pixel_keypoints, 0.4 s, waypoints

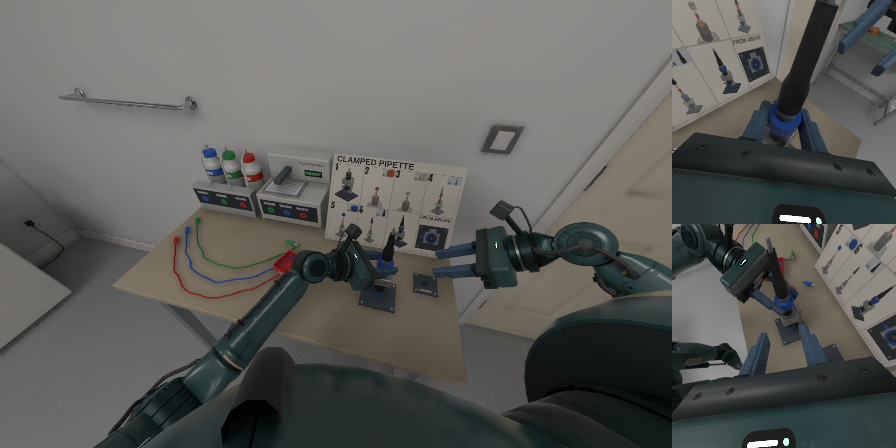R 222 83 473, -70 26 67, 42 -62 67, 42. L 127 98 558, 86 6 51, 36 63 -69, 39. Base. Camera 599, 0 -74 -68

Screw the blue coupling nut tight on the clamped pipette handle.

R672543500 L510559499558574492543541508
